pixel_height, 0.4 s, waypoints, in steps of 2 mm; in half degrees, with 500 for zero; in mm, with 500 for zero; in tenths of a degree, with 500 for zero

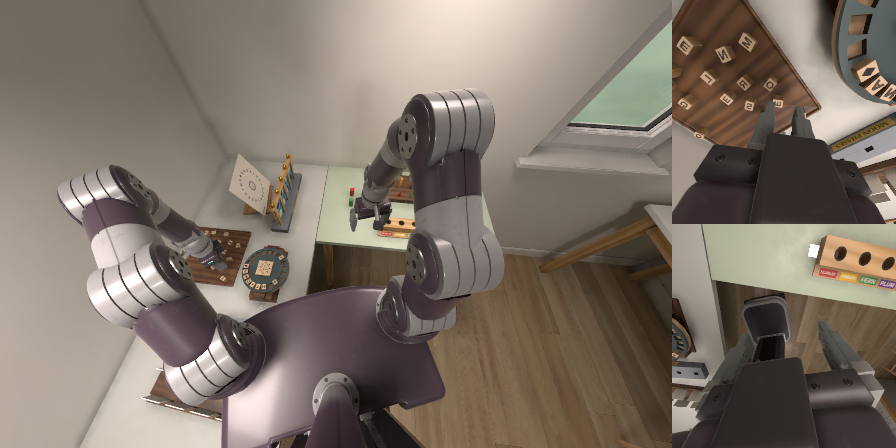R 107 635 384, 0 100 0, 97 0 23, 94. L -420 774 298, 1 100 0, 57 -1 -82, 27. Base. Camera 1643, 0 86 51, 100 0 0

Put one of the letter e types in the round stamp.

R367222504 L218261432501497501500 B500500500
